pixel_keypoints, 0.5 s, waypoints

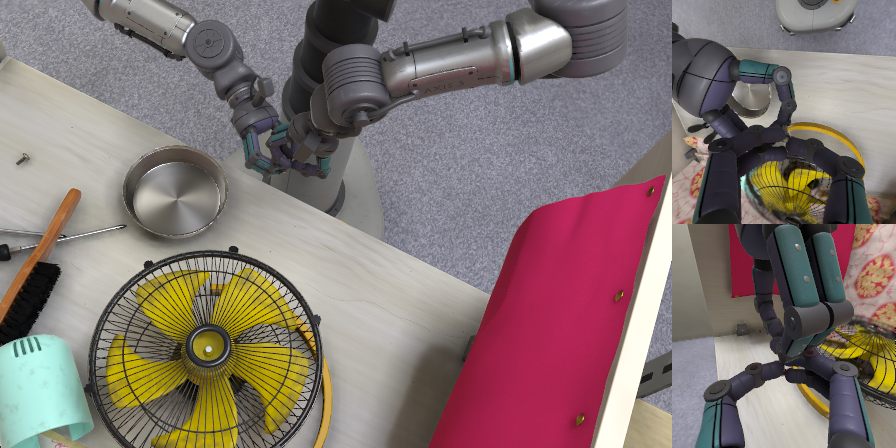R -58 -64 854, 52 85 -12, -74 37 -56, 0, tips 0 -6 84, 8 4 85, -8 5 85. L -55 -70 842, -43 37 82, 80 57 17, 0, tips 0 7 84, 8 -5 85, -8 -2 84. Camera 913, 15 -44 -89

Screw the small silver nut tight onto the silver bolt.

R400294500t500512489i500492496m500487488 L493329502450417495450394508t500498499i500504498m500500500
